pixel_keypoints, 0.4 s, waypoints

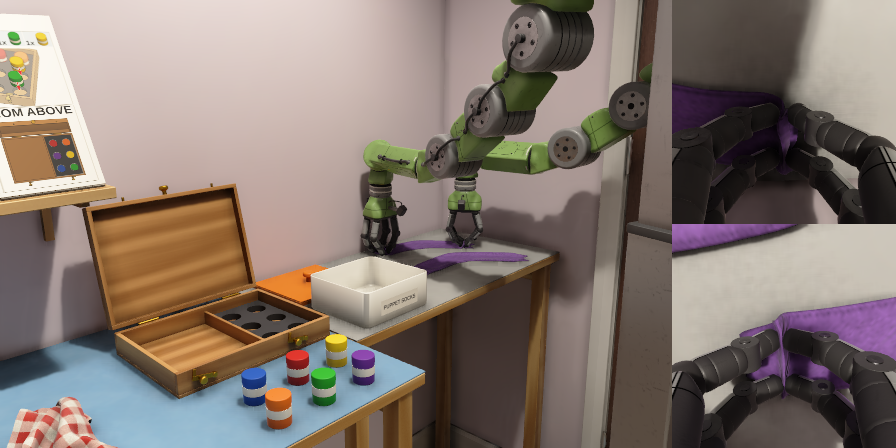R 362 50 1706, 3 97 24, -96 -4 29, 0, tips 18 -9 144, 18 7 143, -18 8 144, -18 -8 143. L 121 67 1650, 1 96 27, -78 18 -60, 4, tips 19 9 147, 18 -11 146, -18 -10 147, -18 9 147. Base. Camera 473, -3 -97 -24

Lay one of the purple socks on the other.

R626463501628525500621524500t500520489i500471482m500470481r500530482 L544474501542537502546536499t500494500i500506501m500509500r500491500 B500500500
